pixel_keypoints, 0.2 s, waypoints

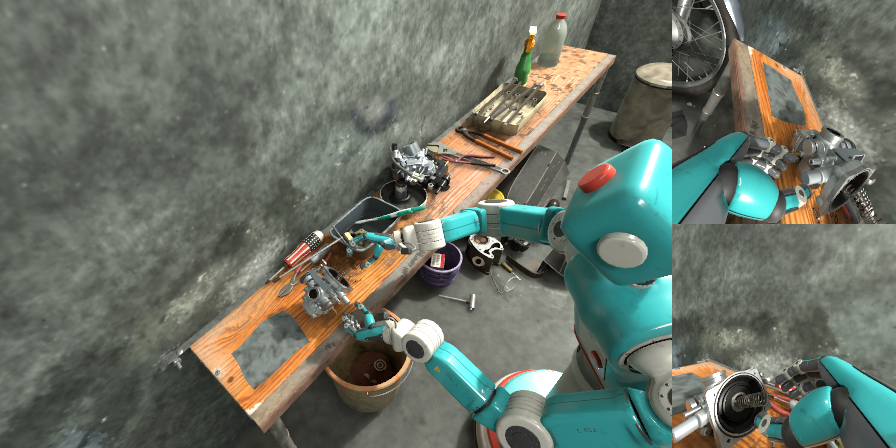R 45 77 842, -64 75 15, -73 -66 17, 29, tips 10 12 82, 14 50 83, 3 50 83, -8 50 80, -18 52 72. L 34 181 804, -45 -59 67, 67 -72 -18, 21, tips 10 -16 82, 14 -47 83, 3 -47 83, -8 -47 80, -18 -49 72. Camera 1314, -9 -71 -70

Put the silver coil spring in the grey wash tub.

R549499506519568507508553502t501517496i500492499m500495499r500498500l500497500 L546700500523617499508640501t500500500i500500500m500501500l500501500
